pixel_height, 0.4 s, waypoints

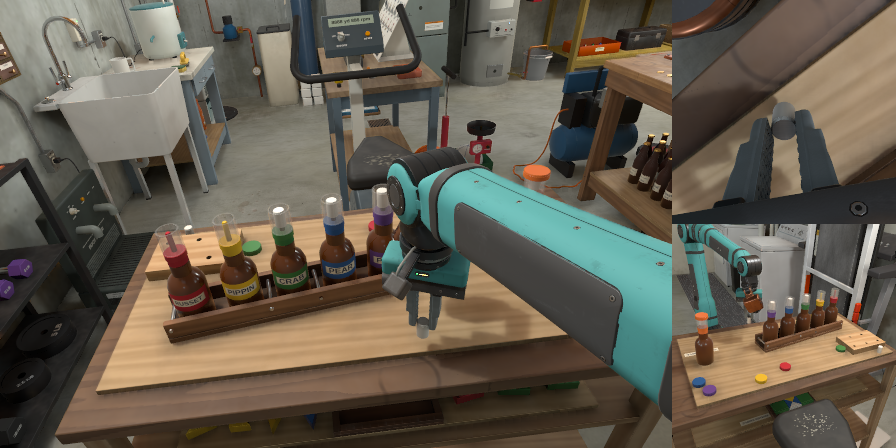R 90 475 436, 0 100 0, -93 0 36, 18. Camera 553, -5 56 83, 100 8 0

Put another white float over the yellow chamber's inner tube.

R410259185500500500497
